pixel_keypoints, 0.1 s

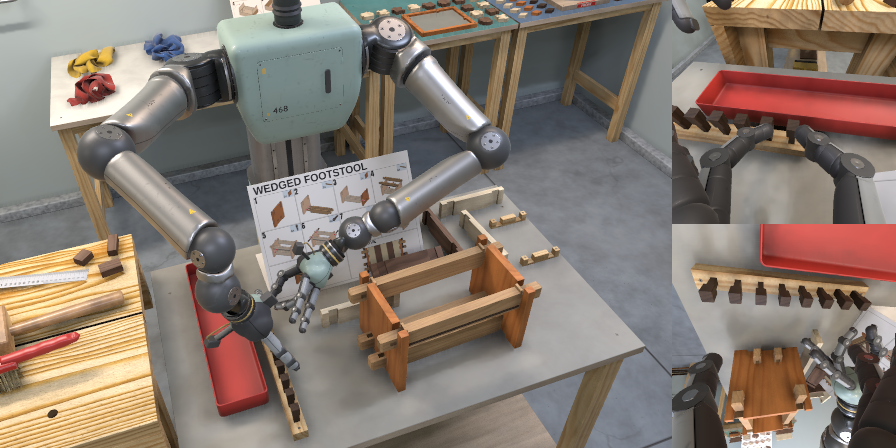R -122 225 1221, 33 48 81, -54 -61 58, 126, tips 0 -74 145, 23 102 129, 0 73 146, -23 102 130. L -134 172 1398, -76 65 0, -43 -51 74, 21, tips 0 20 145, 23 -103 129, 0 -18 147, -23 -101 131. Base. Camera 1995, -3 -76 -65

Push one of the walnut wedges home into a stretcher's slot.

R412634500t500500500i500500500m500500500r500502498 L480567508436608509443626506t500500500i500501500m500500500r500497497 B500500500
